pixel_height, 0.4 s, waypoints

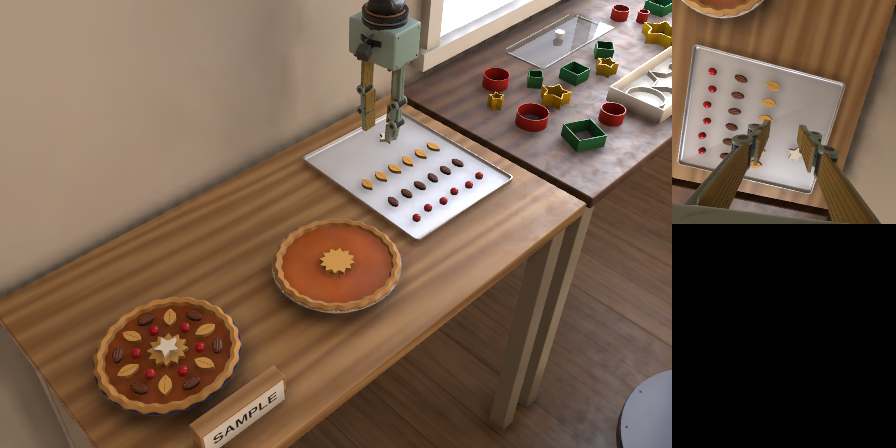R 89 893 1306, 0 100 -1, -73 1 68, 52. Camera 998, 0 67 74, 100 1 0

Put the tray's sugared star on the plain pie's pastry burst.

R387114077502494500500
